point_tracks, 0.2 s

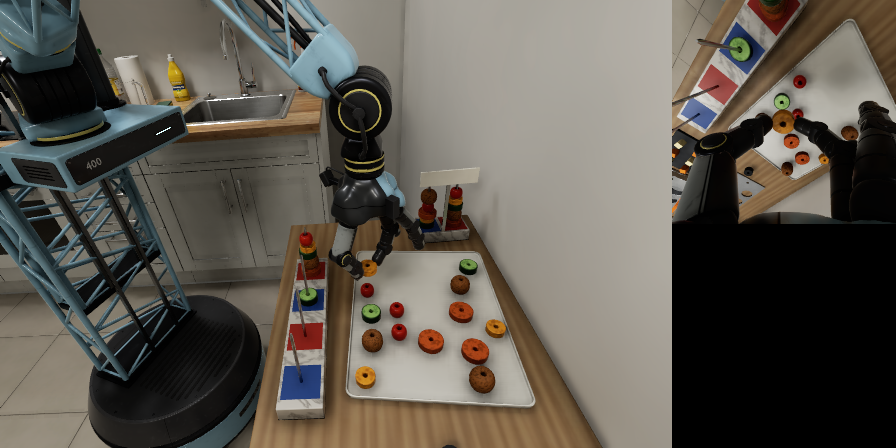R 57 66 621, 8 83 56, 76 -41 50, 27, tips 0 -27 176, 30 104 172, 0 23 178, -30 103 172. Camera 546, -7 -83 -56
0: (364.8, 202.2, 0.555)
1: (357.4, 266.2, 0.610)
2: (376.3, 254.0, 0.633)
3: (0.000, -0.027, 0.176)
4: (0.030, 0.104, 0.172)
5: (0.000, 0.023, 0.178)
6: (-0.030, 0.103, 0.172)

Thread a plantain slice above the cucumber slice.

0: (337.5, 188.9, 0.548)
1: (333.9, 252.1, 0.609)
2: (349.6, 245.5, 0.621)
3: (0.000, -0.020, 0.174)
4: (0.030, 0.103, 0.173)
5: (0.000, 0.012, 0.174)
6: (-0.030, 0.094, 0.176)
